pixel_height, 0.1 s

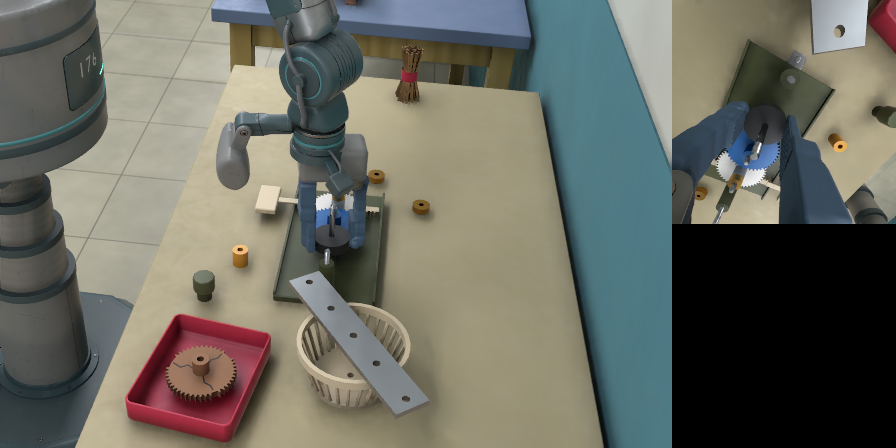R 9 716 917, 1 100 -2, -99 0 -10, 44. Camera 771, 3 60 80, 100 -5 0

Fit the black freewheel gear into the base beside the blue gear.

R313237054500500500519
